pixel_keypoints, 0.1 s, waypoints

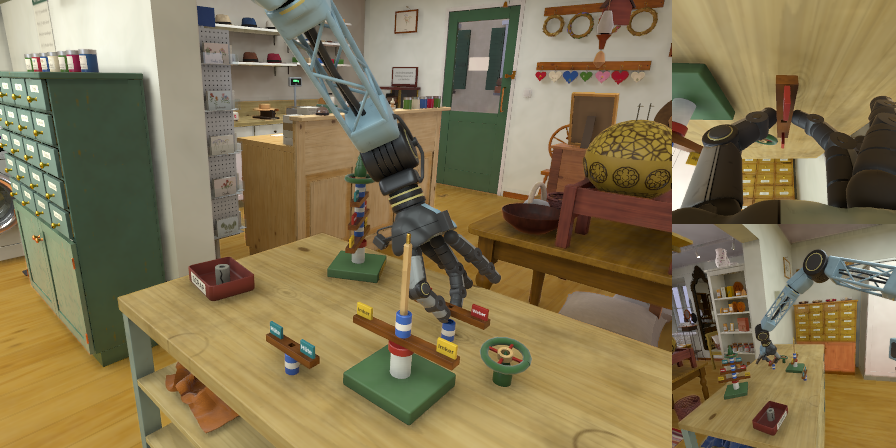R 190 136 769, 36 93 -3, 71 -25 66, 15, tips 0 -20 175, 30 114 165, 0 18 177, -30 115 165. Camera 431, 1 -95 -31

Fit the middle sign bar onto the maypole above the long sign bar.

R584499485607601492613595480t500506498i500495504m500490497r500495504
